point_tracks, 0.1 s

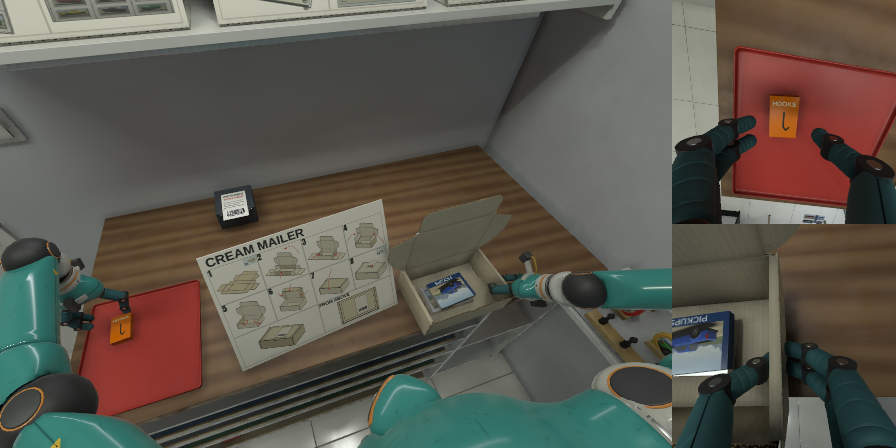R 437 165 824, -23 15 96, 95 -20 26, 3, tips 0 -13 143, 12 7 145, -12 7 145. L -538 213 711, -1 66 75, 92 -29 26, 60, tips 0 39 146, 12 -38 147, -12 -38 147. Base. Camera 1605, 1 -65 -76
0: (533.7, 285.9, 0.709)
1: (492.1, 284.6, 0.821)
2: (499.0, 282.4, 0.827)
3: (0.000, -0.013, 0.143)
4: (0.012, 0.007, 0.145)
5: (-0.012, 0.007, 0.145)
10: (72.9, 288.6, 0.620)
11: (124.7, 307.6, 0.721)
12: (86.4, 320.3, 0.700)
13: (0.000, 0.039, 0.146)
14: (0.012, -0.038, 0.147)
15: (-0.012, -0.038, 0.147)
base: (0.000, 0.000, 0.000)

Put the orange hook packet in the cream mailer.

0: (533.7, 285.9, 0.709)
1: (492.5, 284.5, 0.822)
2: (498.4, 282.7, 0.827)
3: (0.000, 0.012, 0.128)
4: (0.012, -0.010, 0.136)
5: (-0.012, -0.015, 0.133)
10: (74.9, 290.6, 0.624)
11: (126.1, 309.2, 0.726)
12: (88.3, 321.8, 0.704)
13: (0.000, 0.039, 0.145)
